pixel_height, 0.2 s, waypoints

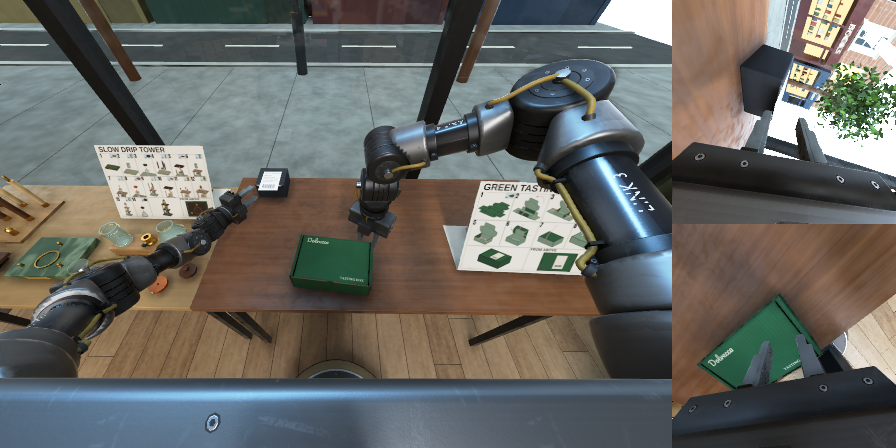R 91 534 364, 0 100 0, 84 0 -54, 34. L -320 600 619, 44 12 89, 0 -99 14, 34. Base. Head 0 52. Camera 696, 0 79 62, 100 0 0

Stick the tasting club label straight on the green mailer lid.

R367238162500500500500 L257191082500500500500 B500500500
